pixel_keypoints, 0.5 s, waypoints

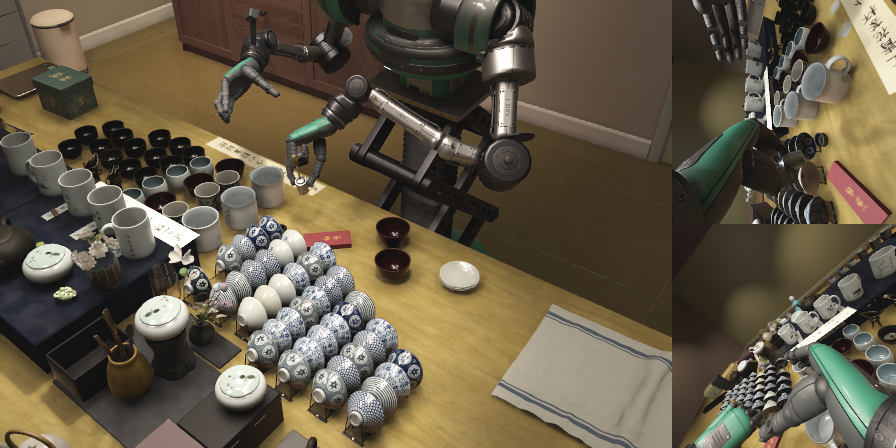R -187 -267 1437, 45 71 -54, -89 37 -26, 96, tips 15 -12 123, 21 106 124, 4 106 125, -13 107 122, -28 104 102. L -70 -93 1388, -9 99 6, 98 10 -17, 10, tips 15 -31 124, 15 -66 125, 6 -45 63, -10 -42 56, -22 -42 51. Camera 920, -3 -79 -62

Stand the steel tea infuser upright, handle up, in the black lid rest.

R394269500 L466380537457461533448458534t500489497i502512497m500500500r500500500l501501501
